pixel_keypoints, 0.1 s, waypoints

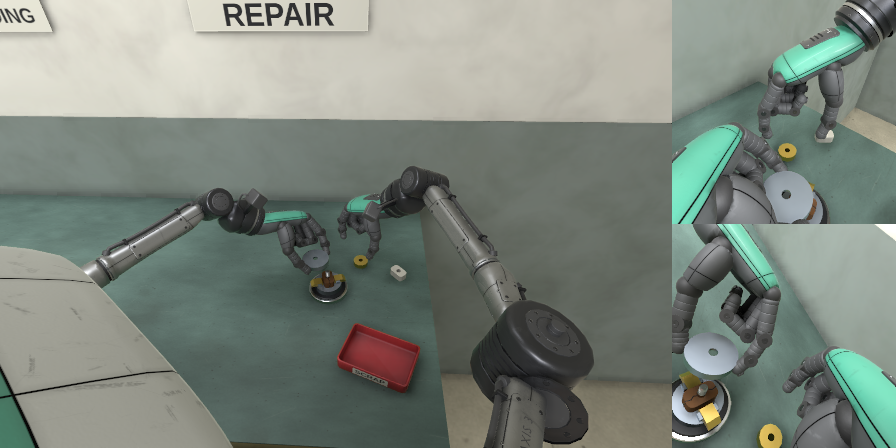R 42 40 872, -12 79 61, -67 -51 54, 40, tips 15 9 124, 15 85 125, 7 43 75, -10 40 66, -21 39 59. L -39 66 838, 53 82 23, -59 55 -60, 29, tips 15 -16 124, 15 -75 125, 6 -45 62, -10 -43 56, -22 -42 51. Base. Camera 687, -2 -75 -66

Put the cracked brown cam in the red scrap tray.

R532459492519545485506522482t500511499i500490499m500500498r500500498l500501499 L421459521449541525460526514t501483497i503517496m500500500r500500500l500500500 B501500500
